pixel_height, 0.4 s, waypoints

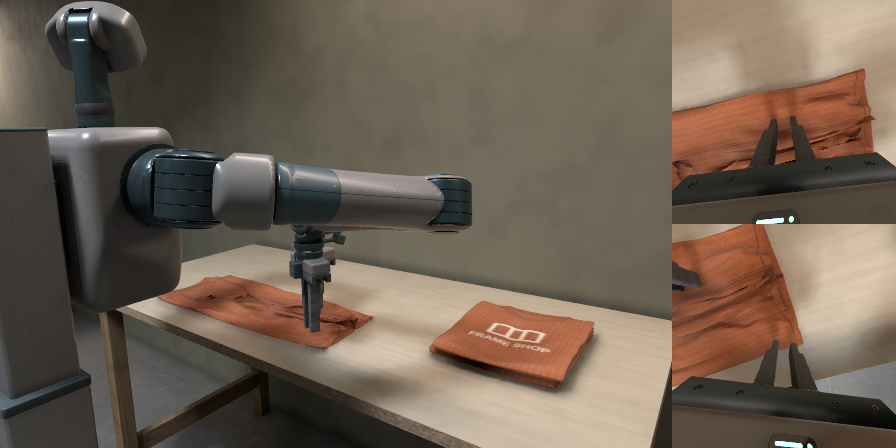R -70 449 1071, 0 100 0, 44 0 -90, 20. L -73 473 1276, 0 100 1, 71 0 -70, 23. Base. Camera 503, -1 19 98, 100 3 0

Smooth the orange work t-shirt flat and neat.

R307321052500480500501 L324297048500497500500 B500500500
